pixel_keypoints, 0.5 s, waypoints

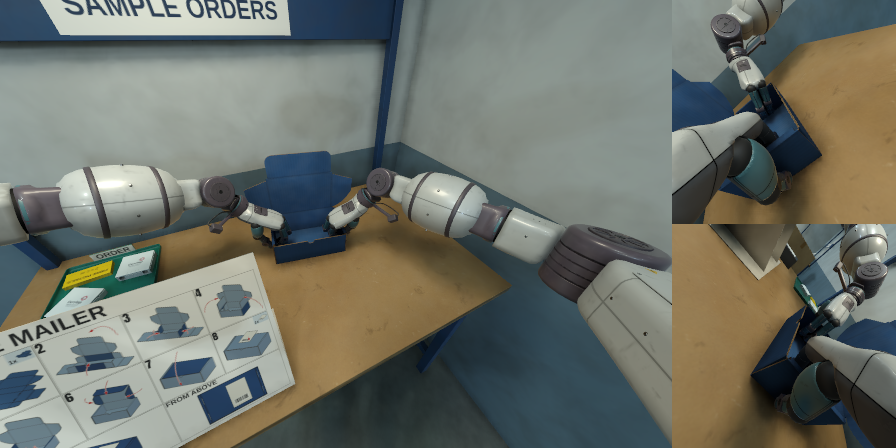R 13 35 803, -10 51 85, -96 17 -22, 3, tips 22 48 153, 28 71 154, 6 72 153. L -208 66 754, -3 69 72, -96 17 -20, 4, tips 22 -49 150, 30 -73 152, 6 -74 152. Base. Head 3 40. Camera 568, 0 -77 -64

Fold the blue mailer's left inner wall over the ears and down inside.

R507487503504513501501515504t503528488i501482492m501491496 L432489501436528502440527499t503476491i499515496m501509498 B500500500
